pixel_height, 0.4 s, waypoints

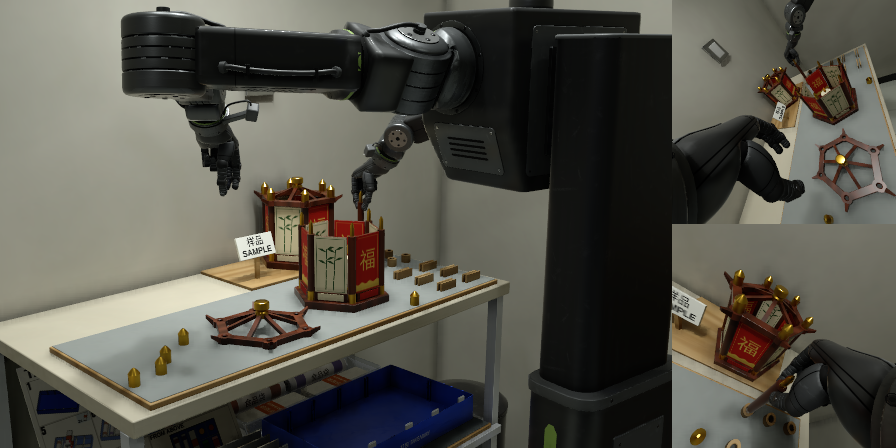R 56 350 1770, -11 99 -8, -58 0 81, 4, tips 12 26 104, 13 49 106, 6 37 54, -8 34 49, -16 32 47. L -182 223 1292, 0 100 0, -9 0 -100, 43, tips 12 -11 104, 20 -67 105, 6 -67 105, -8 -34 55, -18 -33 50. Base. Camera 507, 0 22 98, 100 0 0

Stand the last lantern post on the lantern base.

R366196189500517500496t501512496i502489496m500500500r500500499l501500500 L227185285500500500499t500500500i500500500r500500500l500500500 B500500500
